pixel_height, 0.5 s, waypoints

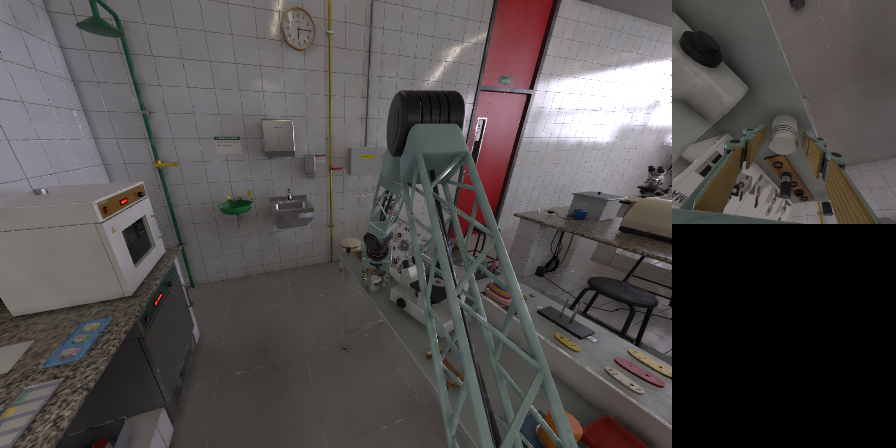R 192 656 922, 10 89 44, -98 0 22, 72. Base. Camera 713, 0 37 93, 100 0 0

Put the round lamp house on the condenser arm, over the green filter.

R374279055500500500500 B500500500
